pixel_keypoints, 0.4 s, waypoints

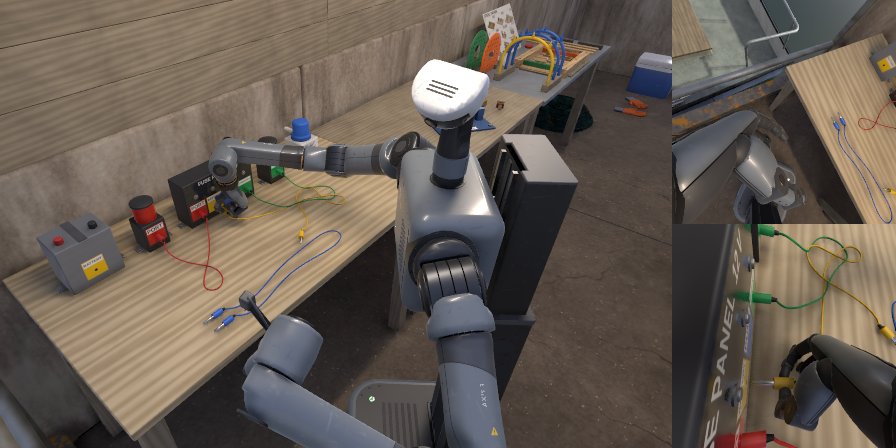R -362 -34 1450, -57 67 48, 77 25 58, 3, tips 15 32 108, 25 56 110, 6 45 63, -14 43 56. L -105 215 795, 16 -10 98, 58 -79 -18, 48, tips 17 -2 124, 28 -90 125, 6 -44 75, -13 -40 66. Base. Camera 898, 0 -79 -61

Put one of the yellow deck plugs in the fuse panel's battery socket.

R403443504385480506388481502t503509497i499491495m500500501r500500500 L418721500452654499429701501t500499500i500500500m500500500r500500500 B500500500
